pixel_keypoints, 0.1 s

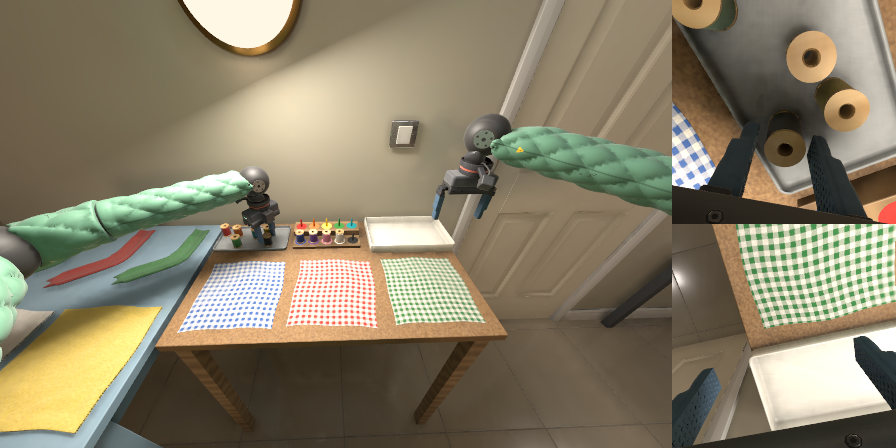R 335 -28 620, 0 81 58, -100 2 -3, 110. L -242 42 784, 0 81 58, 59 -47 65, 41. Base. Camera 533, 0 -81 -58

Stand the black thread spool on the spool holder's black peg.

R634423500 L424473499436511495424522504 B500500500
